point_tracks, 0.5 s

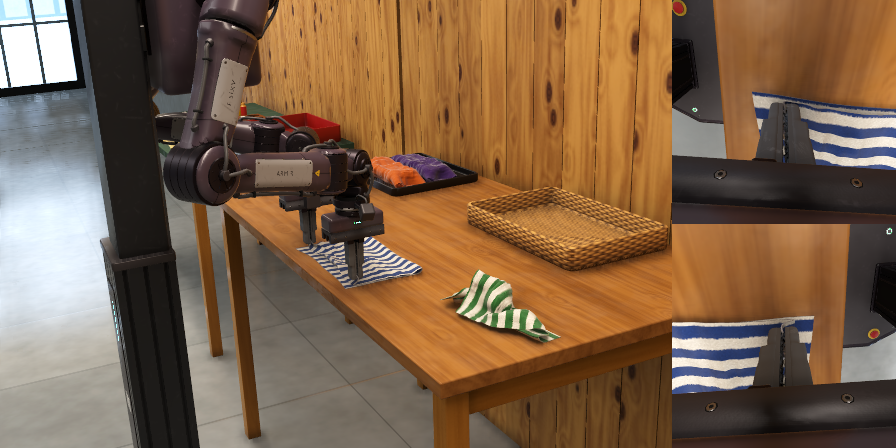R 37 92 1556, 6 95 30, -92 17 -36, 2. L -59 29 1774, 6 95 30, 92 -17 35, 2. Base. Camera 588, -6 -95 -30
0: (351.0, 211.4, 1.520)
1: (359.5, 269.8, 1.560)
2: (349.2, 272.0, 1.552)
10: (304.5, 183.5, 1.738)
11: (312.9, 235.5, 1.778)
12: (303.6, 237.2, 1.770)
base: (0.000, 0.000, 0.000)

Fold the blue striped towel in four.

0: (337.9, 210.9, 1.508)
1: (357.3, 265.4, 1.555)
2: (346.7, 269.7, 1.548)
10: (291.8, 183.1, 1.726)
11: (310.4, 231.7, 1.772)
12: (301.0, 235.4, 1.766)
